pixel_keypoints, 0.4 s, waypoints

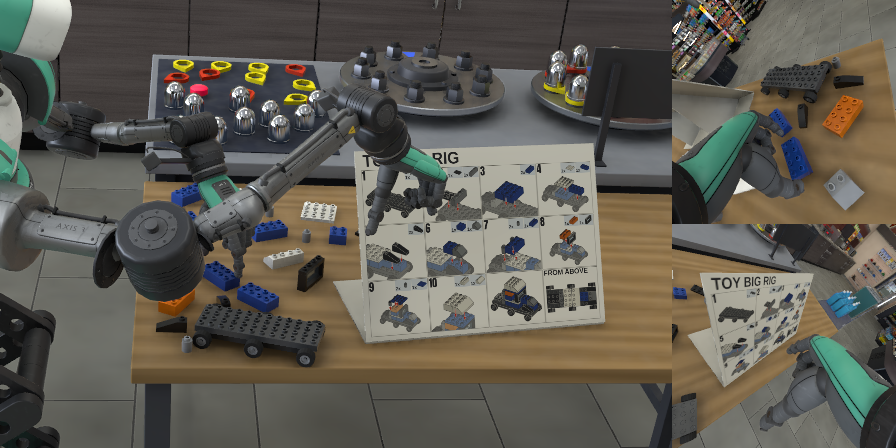R 97 -9 1615, -8 88 46, 78 -23 58, 72, tips 15 -12 123, 15 105 124, 6 44 74, -10 40 67, -21 39 60. L -192 59 1876, -9 89 45, -69 -38 62, 51, tips 15 -2 124, 15 -92 125, 6 -43 74, -10 -40 66, -21 -39 59. Base. Camera 969, 8 -89 -46

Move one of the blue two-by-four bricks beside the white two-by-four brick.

R575375500543499501588478499t500500500i500500500m500500500r500500500l500500500 L388473506372557505397580506t500500500i500500500m500500500r500500500l500500500 B500500500
